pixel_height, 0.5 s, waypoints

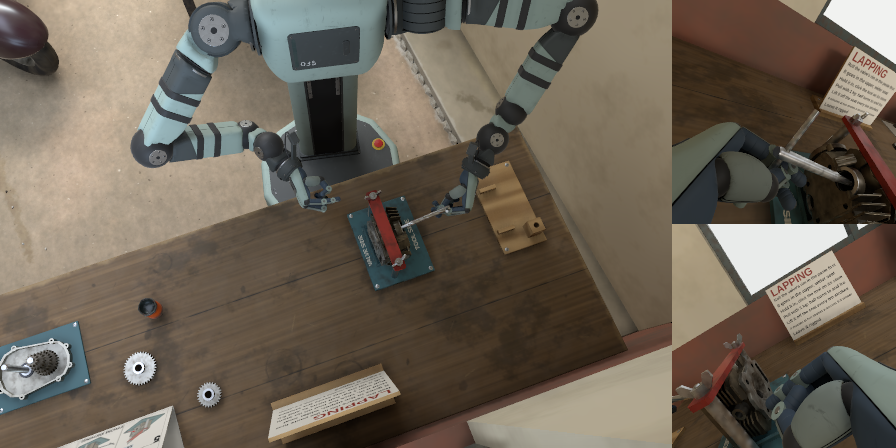R -28 1233 458, 97 17 -16, -16 1 -99, 0, tips 17 37 67, 15 40 104, 5 37 62, -8 34 55. L 197 1224 424, -91 29 -30, -39 -30 87, 0, tips 12 -52 97, 18 -35 103, 4 -24 94, -9 -37 46. Base. Camera 1335, -2 95 31, 100 2 0

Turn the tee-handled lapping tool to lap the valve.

R336198101500500501500t500500500i500499500m500500500r500500500 L435206123617463540500t507480484i496514491m499501499r500500501 B500500500
